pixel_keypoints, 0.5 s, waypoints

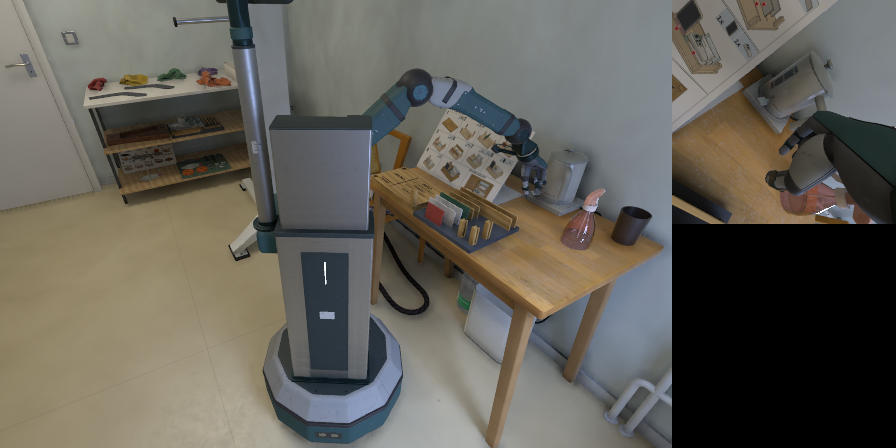R 654 -110 1231, 6 94 34, 91 -19 37, 16, tips 15 25 124, 15 69 125, 6 43 74. Base. Camera 1475, -2 -83 -56

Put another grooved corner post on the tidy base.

R705408459676453487689458480t500500500i500500500m500500499 B500500500
